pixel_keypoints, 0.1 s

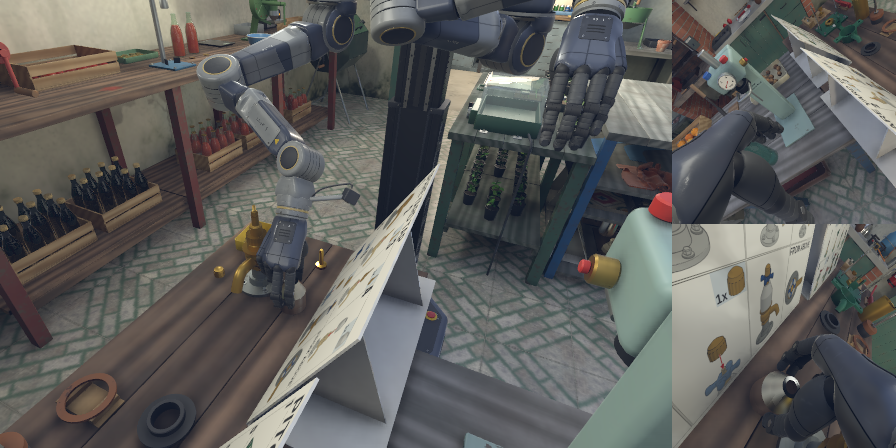R -83 123 714, -3 83 56, -24 54 -81, 53, tips 15 11 124, 24 79 125, 6 80 126, -10 42 56, -22 42 51. L 301 -140 533, -3 83 56, 41 -50 76, 96, tips 15 12 123, 21 -106 124, 4 -106 125, -13 -107 122, -28 -104 102. Base. Camera 546, 4 -83 -56

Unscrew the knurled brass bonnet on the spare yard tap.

R452503480464562487445605476t500497500i500506500m500506500r500498505l500498505 L746209500 B500500500
